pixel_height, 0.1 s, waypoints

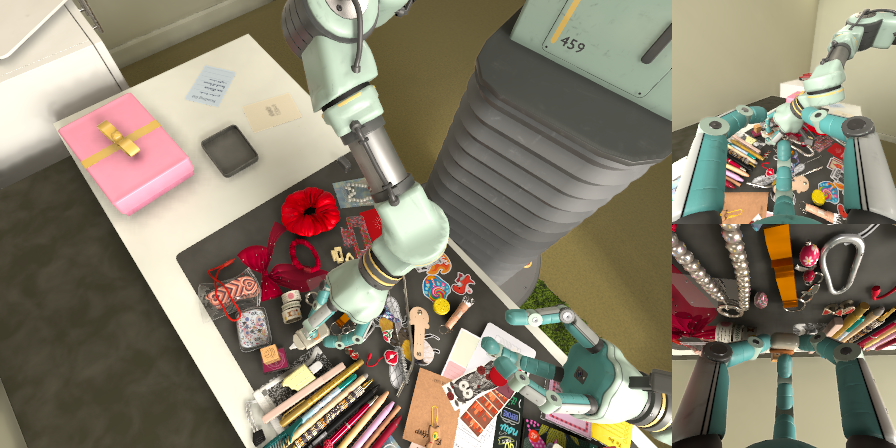R -8 619 119, -53 77 -36, 16 -33 -93, 24, tips 0 -24 146, 20 13 146, -9 6 141. L 216 457 73, -93 -8 36, 35 -54 77, 46, tips 0 31 147, 27 -15 147, -27 -15 147. Camera 664, 3 90 44, 100 -4 0

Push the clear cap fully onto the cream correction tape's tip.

R323322088494500488486t500511496i493487495m498500501 L505343207500500500499t500500501i500500500m500500500
